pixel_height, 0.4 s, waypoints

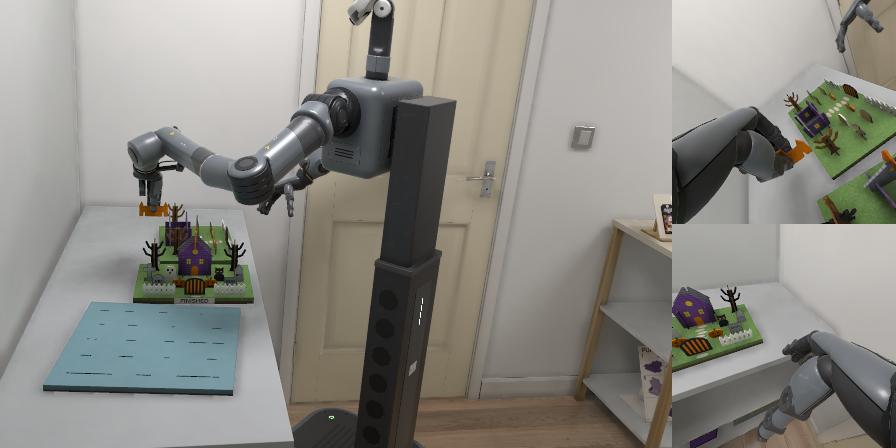R -139 686 2140, -19 85 -50, -86 10 50, 96, tips 17 -13 122, 29 106 123, 6 107 125, -18 107 121. L -451 585 1769, -2 100 6, 19 7 -98, 0, tips 16 -40 123, 24 -54 125, 6 -54 124, -13 -42 57. Base. Camera 764, 3 32 95, 100 -9 0

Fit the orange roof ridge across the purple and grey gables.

R275210078500500500500t500500500 L176192180501498500500t504473487i499516493m500511493r500501501
